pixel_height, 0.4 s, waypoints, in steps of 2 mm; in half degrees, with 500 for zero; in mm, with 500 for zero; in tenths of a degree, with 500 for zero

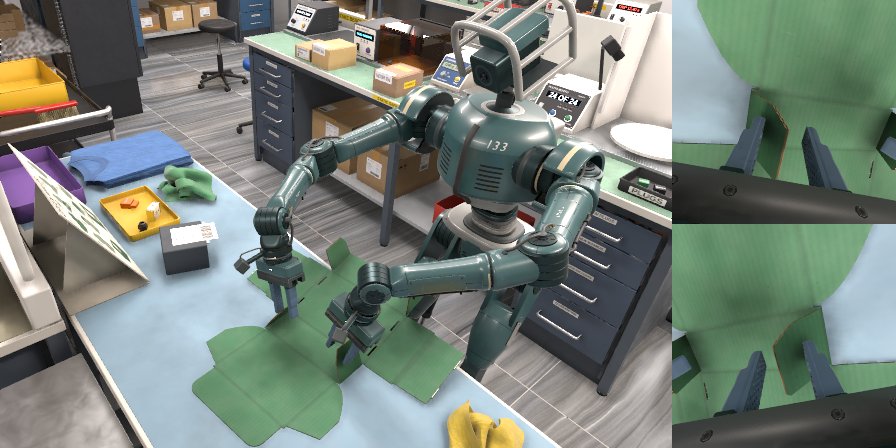R -81 820 866, 16 94 -29, -69 32 65, 40. L 39 819 750, -26 96 11, -70 -26 67, 40. Base. Camera 1726, 2 56 83, 100 -4 0

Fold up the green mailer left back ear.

R278301455521500522500 L347362449479500479460 B500500500
